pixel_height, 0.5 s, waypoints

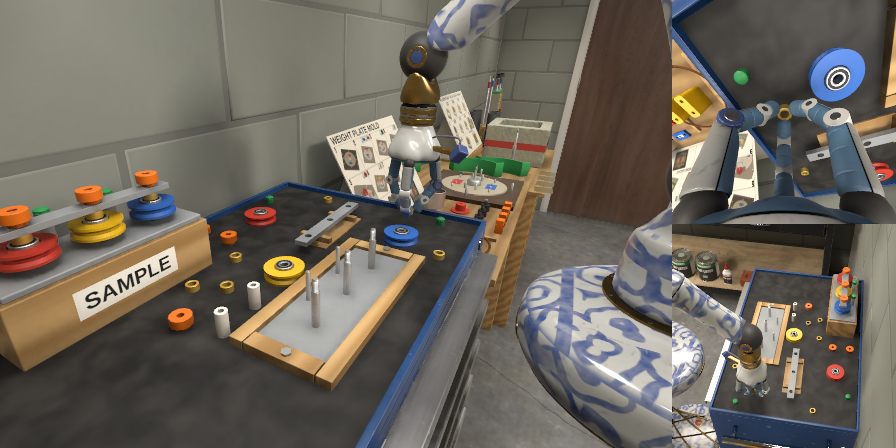R 137 257 661, 0 100 0, -99 0 -14, 14, tips 0 -14 147, 13 8 146, -13 7 146. Base. Camera 295, 0 41 91, 100 -1 0

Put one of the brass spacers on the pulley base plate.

R374211096499457500486t500502499i497498498m504498498 B500500500
